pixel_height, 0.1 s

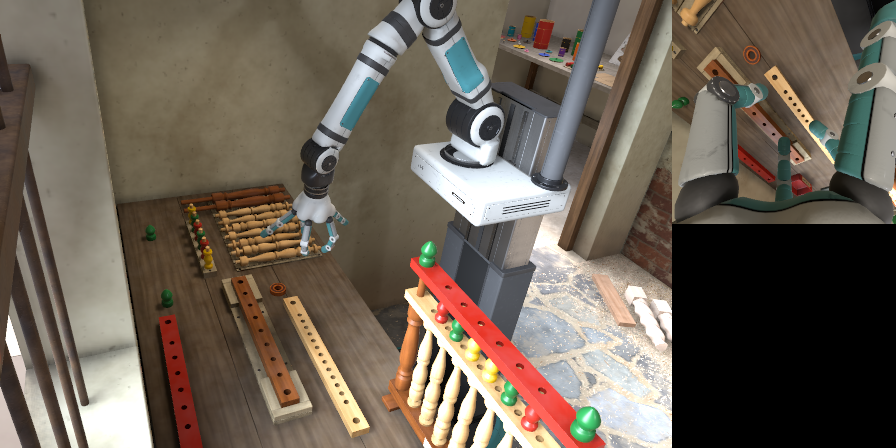R -9 770 1164, -4 99 10, 39 11 -92, 70, tips 0 -43 147, 111 -36 131, 25 35 147, -25 35 146, -113 -37 129. Base. Camera 1004, 4 52 85, 100 -7 0

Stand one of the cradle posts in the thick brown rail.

R309240234500500500499t500500500i502499498m500500500r500500500l500500500 B475456500
